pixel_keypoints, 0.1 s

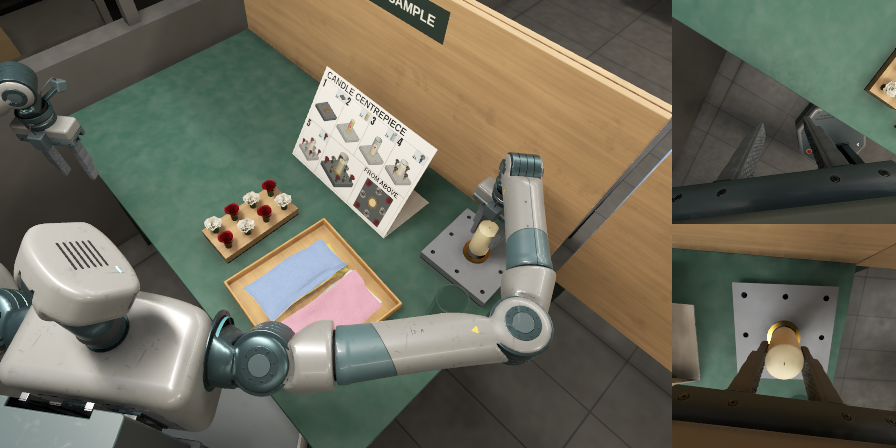R 380 31 1123, 0 54 84, 61 66 -43, 49. L -627 -129 1073, -1 54 84, 99 13 -7, 61. Base. Camera 1078, 1 -54 -84

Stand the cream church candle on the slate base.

R661477501637506499655529503 L218368500260423500228417500 B500500500
